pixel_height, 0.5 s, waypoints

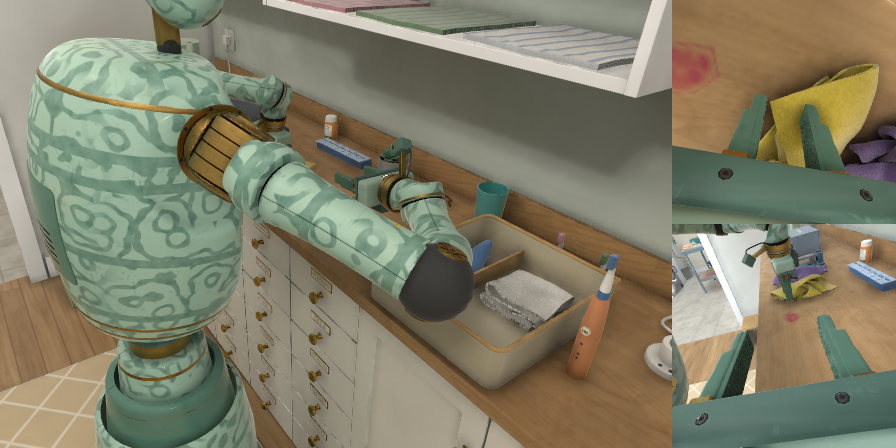R 50 429 960, -52 14 84, 85 0 53, 60. L -162 562 1291, -11 99 12, -65 -16 74, 32. Base. Camera 600, 2 49 87, 100 -3 0

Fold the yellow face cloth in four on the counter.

R353174170 L268172024
